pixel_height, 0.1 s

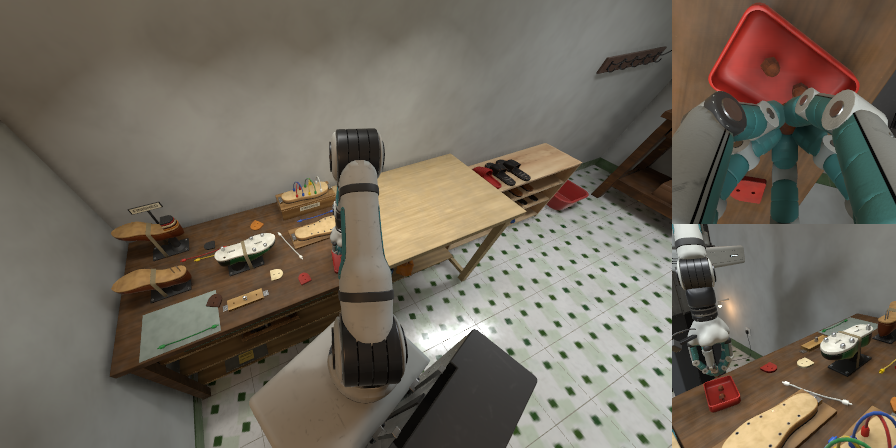R 28 885 634, 0 100 0, -17 0 -99, 8, tips 0 -11 146, 12 -5 146, 8 11 146, -6 10 145, -9 -2 145. Base. Camera 978, 0 75 66, 100 0 0

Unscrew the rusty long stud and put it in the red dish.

R341249091500500500492t500505497i492507494m496488494r503496498l508502496 B500500500
